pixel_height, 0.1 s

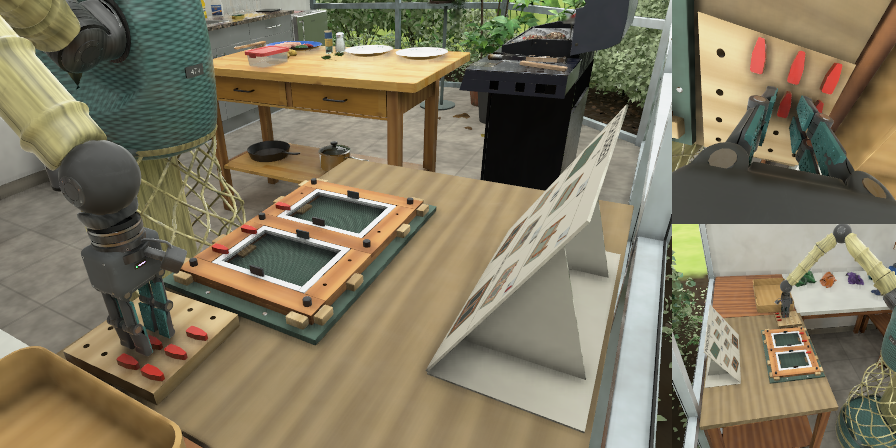R -289 445 536, -1 100 0, -49 0 -87, 28. Base. Camera 493, -3 48 88, 100 5 0

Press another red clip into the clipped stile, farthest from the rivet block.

R146332043500500500500 B500500500
